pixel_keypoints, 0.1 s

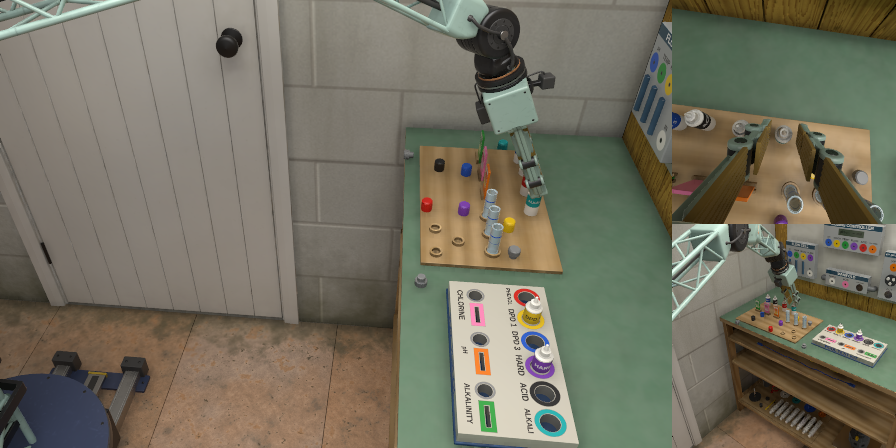R 405 -91 1241, 42 72 54, -11 64 -76, 40. Camera 821, 0 -77 -64

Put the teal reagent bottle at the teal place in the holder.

R679372509692429509696455509
